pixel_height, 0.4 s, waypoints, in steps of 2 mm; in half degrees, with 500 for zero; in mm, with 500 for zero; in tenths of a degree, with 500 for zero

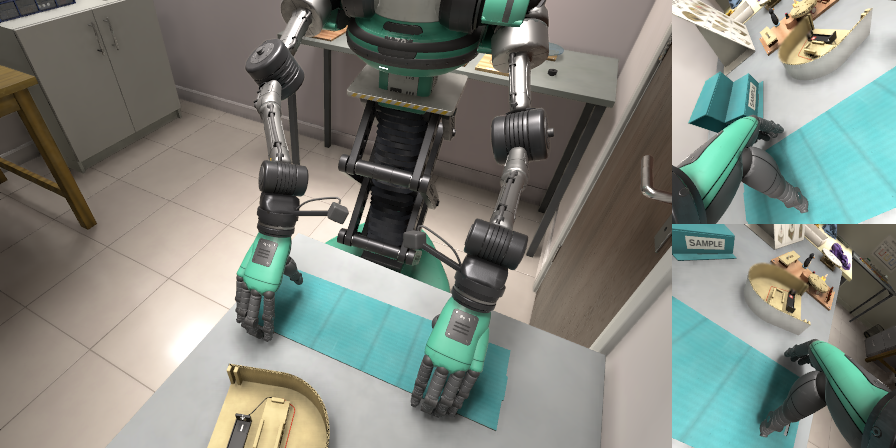R -87 576 425, 11 99 5, -42 9 -90, 96, tips 15 -12 123, 21 106 124, 4 106 125, -13 107 122, -28 104 102. L 153 580 316, -1 99 13, 43 -11 90, 96, tips 15 12 123, 21 -106 124, 4 -106 125, -12 -107 122, -28 -104 102. Base. Camera 1405, 1 67 74, 100 -1 0

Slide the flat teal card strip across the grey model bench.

R282307411500500500500t500500500i500500500m500500500r500500500l500500500 L429367408500500500500
